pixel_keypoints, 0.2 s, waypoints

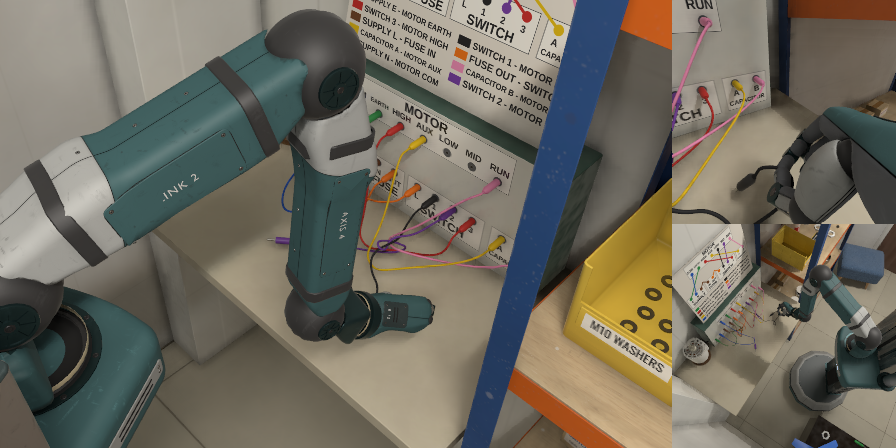R 105 130 1112, 9 11 99, 99 11 -10, 0, tips 18 40 106, 19 50 107, 7 45 63. Base. Camera 1717, 1 -72 -70

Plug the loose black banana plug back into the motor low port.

R568626500561623500573626500t501512494i502489492m500500500 B500500500
